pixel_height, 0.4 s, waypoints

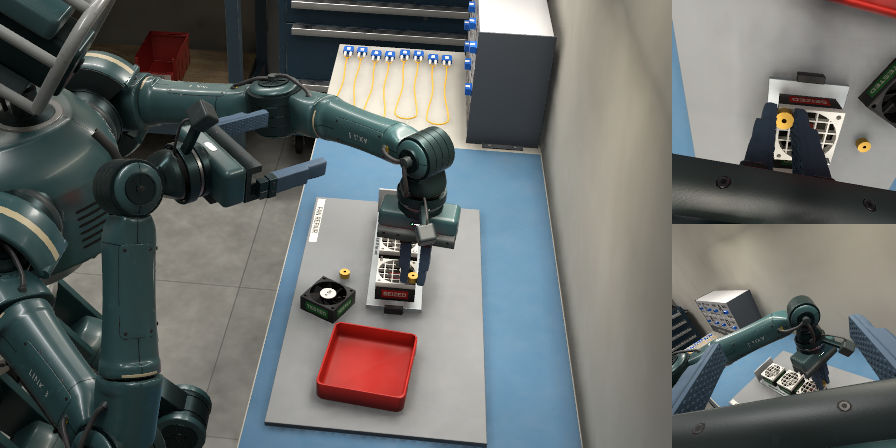R -47 560 963, 79 7 61, 60 8 -79, 110. L 134 847 1079, -1 100 0, -97 -1 23, 14. Base. Camera 917, 1 58 82, 100 -2 0

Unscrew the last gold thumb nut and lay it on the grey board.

R285142357 L412273069501397500486 B500500500
